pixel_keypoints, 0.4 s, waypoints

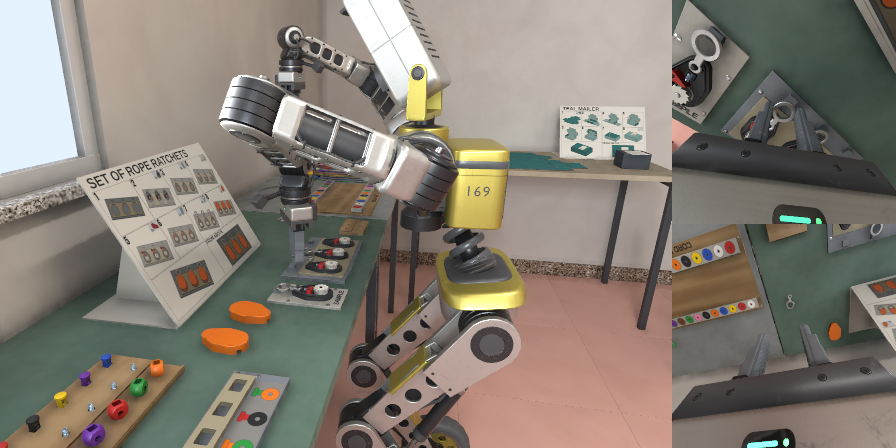R -124 -310 1307, 0 95 31, -21 30 -93, 44. L -88 65 1020, 0 95 31, -32 -29 90, 31. Base. Camera 425, 0 -95 -31

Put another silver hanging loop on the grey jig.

R455272500460337500453339500 L460469504459543491462548518 B499500500
